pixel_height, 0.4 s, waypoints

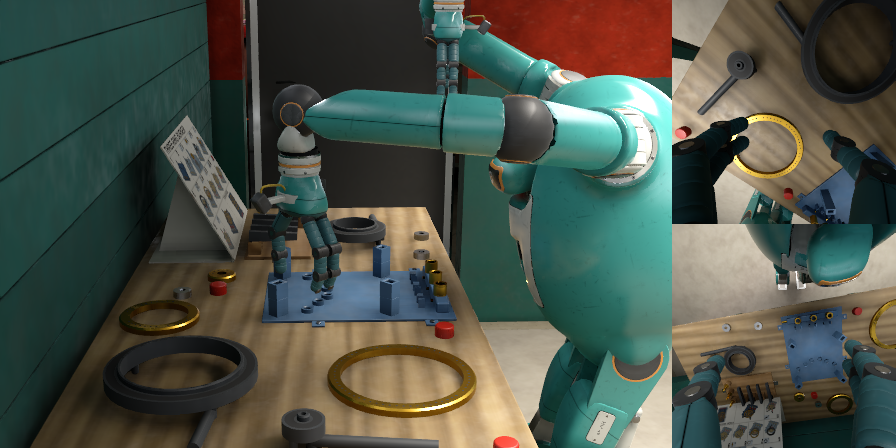R 221 224 1761, 0 100 0, -10 0 -100, 126, tips 0 -75 146, 12 74 147, -12 74 147. L -50 421 1197, 1 100 0, -64 1 77, 82, tips 0 52 147, 12 -47 147, -12 -47 147. Base. Camera 628, 0 28 96, 100 0 0

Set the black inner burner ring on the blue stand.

R445085403500500500500 L299338134499446501501t500498499i500498500m500498500 B500500500
